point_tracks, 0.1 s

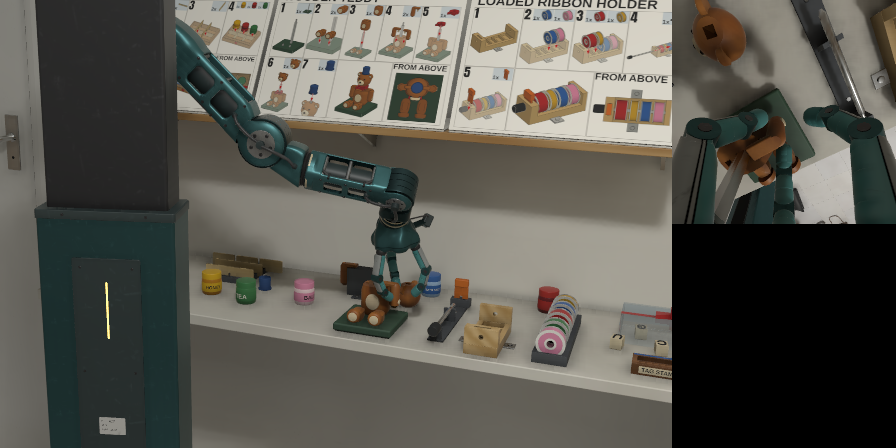R 128 130 1801, 10 94 34, 17 32 -93, 42, tips 0 -28 152, 27 16 152, -25 14 153. Base. Camera 641, 2 -97 -24
0: (393.9, 232.1, 1.761)
1: (394.9, 282.0, 1.830)
2: (402.2, 293.8, 1.772)
3: (0.000, -0.028, 0.152)
4: (0.027, 0.016, 0.152)
5: (-0.025, 0.014, 0.153)
base: (0.000, 0.000, 0.000)

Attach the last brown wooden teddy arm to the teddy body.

0: (394.2, 227.0, 1.758)
1: (395.3, 277.3, 1.826)
2: (402.3, 288.6, 1.770)
4: (0.025, 0.014, 0.152)
5: (-0.025, 0.015, 0.153)
